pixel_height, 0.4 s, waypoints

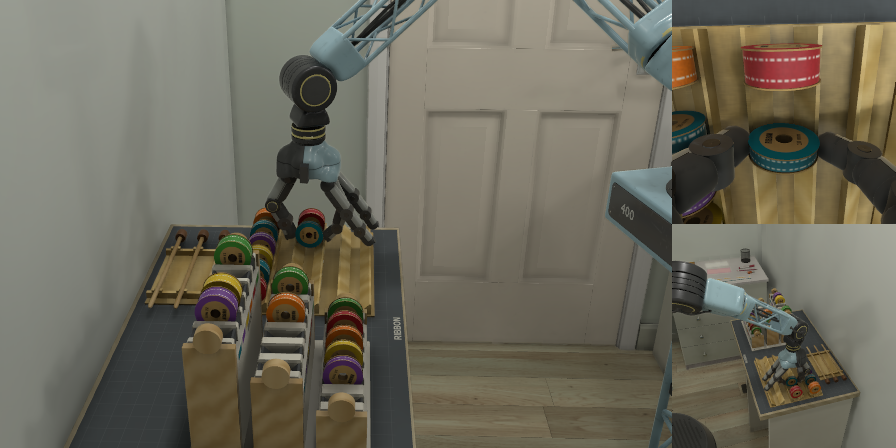R -48 680 1353, 0 100 1, 99 0 -11, 46, tips 0 -36 175, 30 114 165, 0 33 178, -30 111 168. Base. Camera 727, 0 44 90, 100 0 0

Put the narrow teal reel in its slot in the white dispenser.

R313203108500500501485t500510498i500488508m500484496r500497501 B500500500
